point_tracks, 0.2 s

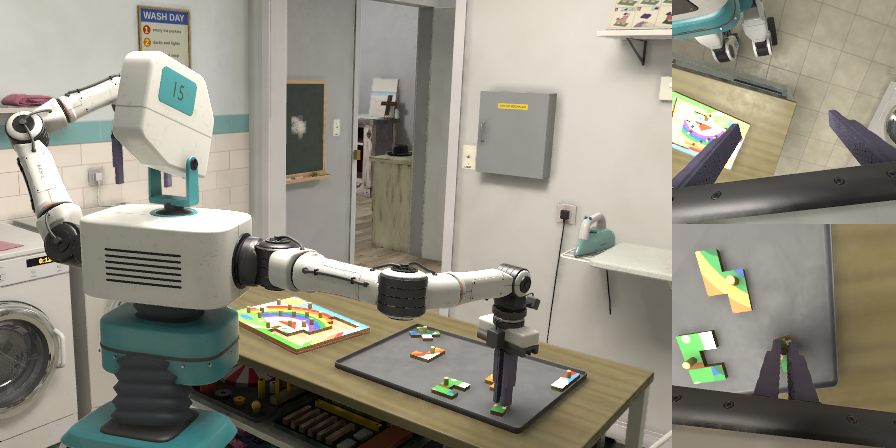R 352 367 1491, -2 98 21, 54 19 -82, 10. L -500 -112 1836, -2 98 21, -97 -7 25, 128. Base. Camera 697, 2 -98 -21
0: (505.7, 343.4, 1.466)
1: (496.4, 394.1, 1.504)
2: (506.8, 399.7, 1.479)
10: (140.9, 133.4, 1.810)
11: (117.2, 178.1, 1.854)
12: (168.4, 181.5, 1.817)
base: (0.000, 0.000, 0.000)

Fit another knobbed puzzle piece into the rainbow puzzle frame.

0: (505.8, 342.5, 1.465)
1: (498.1, 394.1, 1.499)
2: (505.2, 397.9, 1.483)
